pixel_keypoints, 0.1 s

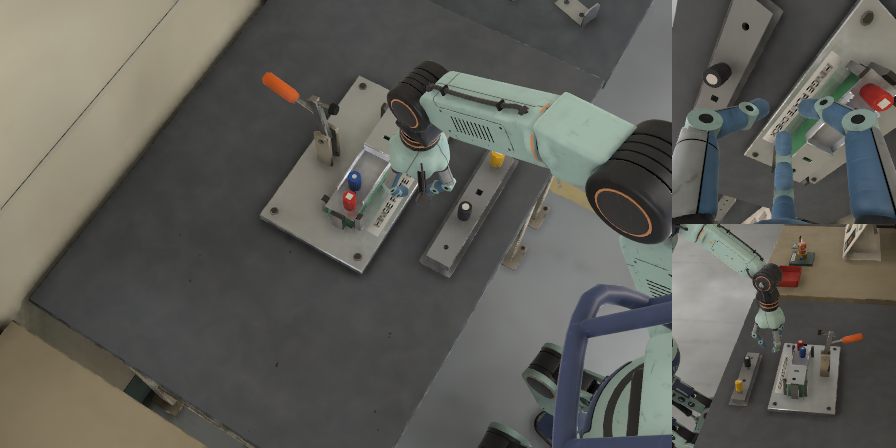R 131 -68 1344, 5 41 91, -88 -41 24, 33, tips 0 -25 147, 21 12 146, -22 12 146. Base. Camera 1314, -4 -42 -91

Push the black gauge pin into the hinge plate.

R617393496627457496594439496t500499500i500500500m500500500 B500500500
